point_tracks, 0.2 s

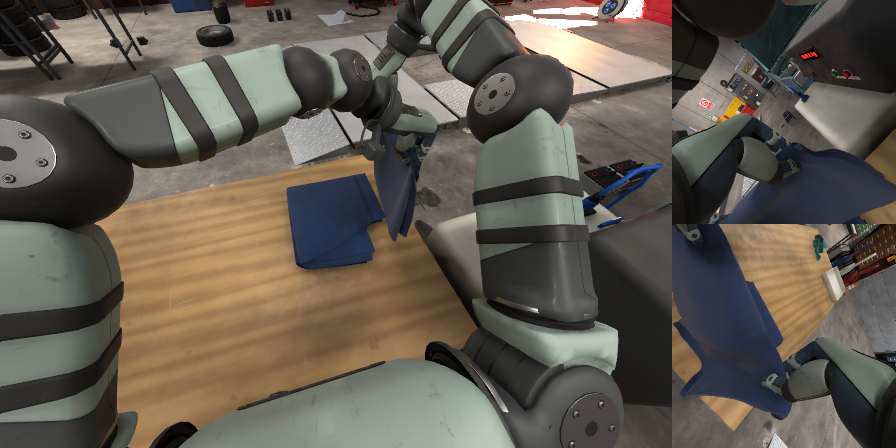R 104 -274 542, 17 37 91, -91 41 1, 0, tips 23 28 105, 18 43 106, 4 37 105, -11 39 103. L 151 -121 433, 26 50 83, -93 35 8, 3, tips 9 -25 104, 18 -40 105, 3 -42 106, -10 -40 102. Base. Head -15 55. Camera 1372, 0 -57 -82
0: (379.3, 52.6, 0.433)
1: (383.2, 104.1, 0.542)
2: (375.4, 107.6, 0.542)
3: (0.023, 0.028, 0.105)
4: (0.018, 0.043, 0.106)
5: (0.004, 0.037, 0.105)
6: (-0.011, 0.039, 0.103)
10: (418.2, 97.4, 0.333)
11: (409.7, 160.6, 0.434)
12: (421.7, 155.9, 0.432)
13: (0.009, -0.025, 0.104)
14: (0.018, -0.040, 0.105)
15: (0.003, -0.042, 0.106)
16: (-0.010, -0.040, 0.102)
base: (0.000, 0.000, 0.000)
head: (-0.262, 0.959)

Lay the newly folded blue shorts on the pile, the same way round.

0: (378.3, 55.6, 0.437)
1: (382.7, 105.9, 0.546)
2: (375.0, 109.5, 0.546)
3: (0.018, 0.064, 0.086)
4: (0.015, 0.019, 0.093)
5: (0.005, 0.028, 0.099)
6: (-0.011, 0.039, 0.102)
10: (416.8, 100.5, 0.335)
11: (410.1, 161.9, 0.436)
12: (420.4, 157.8, 0.434)
13: (0.016, -0.061, 0.087)
14: (0.014, -0.020, 0.093)
15: (0.005, -0.030, 0.099)
16: (-0.009, -0.035, 0.100)
head: (-0.260, 0.959)
